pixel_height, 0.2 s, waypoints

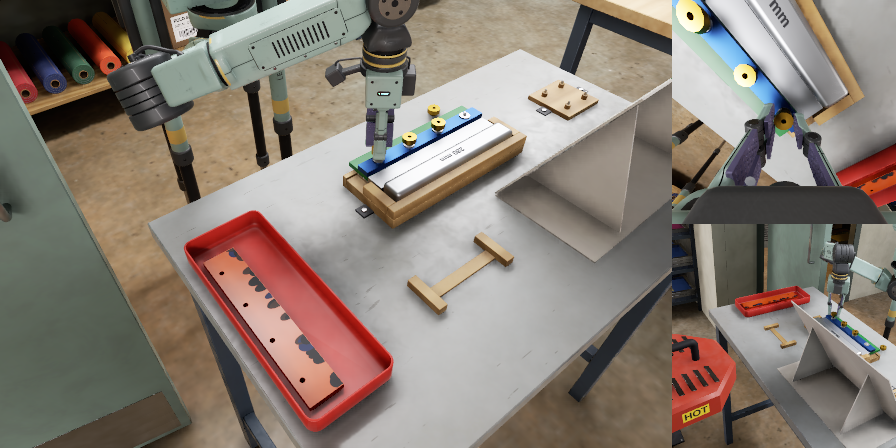R 64 521 676, 0 100 0, -4 0 -100, 24. Base. Camera 603, -1 73 69, 100 1 0

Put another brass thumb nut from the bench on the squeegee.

R378143080500500500491
